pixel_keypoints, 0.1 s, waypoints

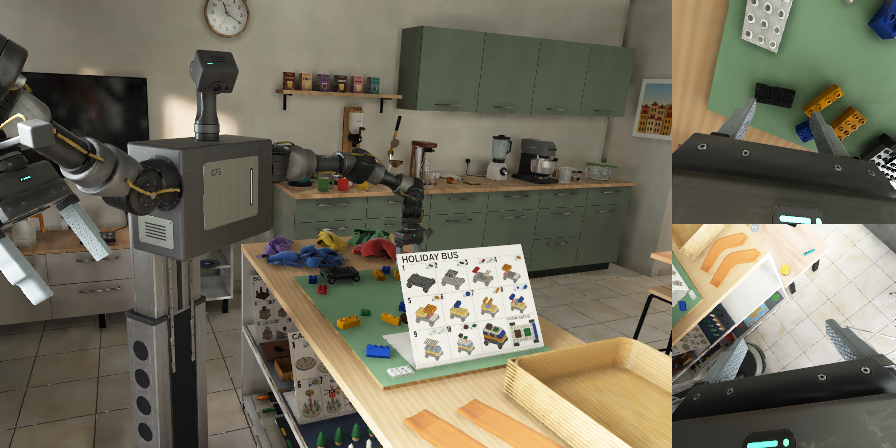R -302 50 580, 51 83 22, -8 31 -95, 110. L 276 142 1977, -5 97 25, -81 11 -58, 76. Base. Camera 702, 5 -97 -26

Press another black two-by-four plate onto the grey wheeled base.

R166432499 L576513504565560505581554505 B500500500
